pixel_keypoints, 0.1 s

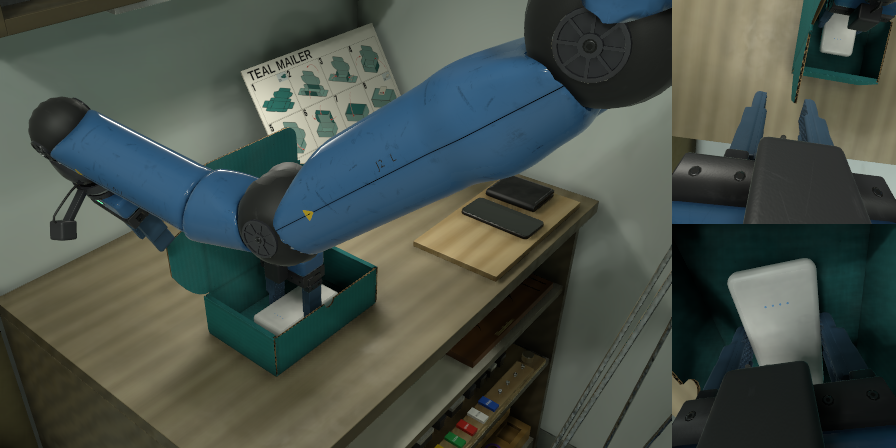R -69 136 1195, 1 85 53, -76 -34 55, 68. L -260 13 1037, 28 56 78, 75 38 -55, 35. Base. Camera 774, -1 -85 -53

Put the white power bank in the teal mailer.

R455538505475642506441614502 L273436499 B500500500
